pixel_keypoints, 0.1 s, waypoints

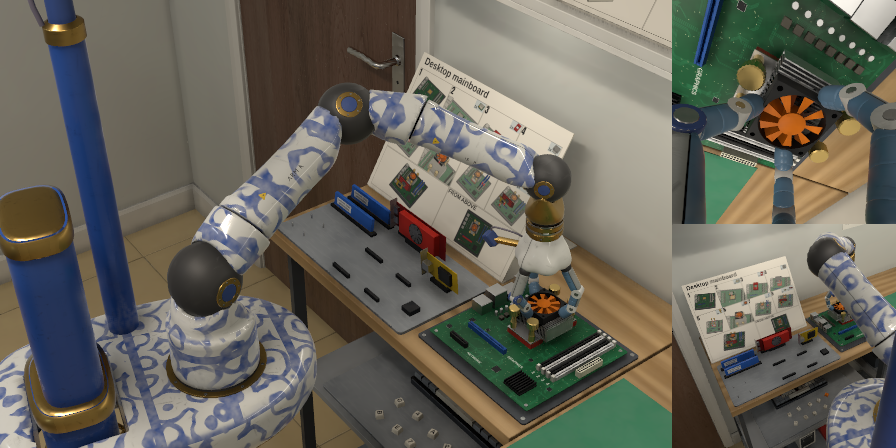R 344 135 1774, 7 82 57, 83 -36 43, 55, tips 0 -27 145, 34 20 146, -35 20 146. Base. Camera 1212, -4 -82 -57

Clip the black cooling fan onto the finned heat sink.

R705539503688634505714614501t500521491i464484484m536485484 B500500500
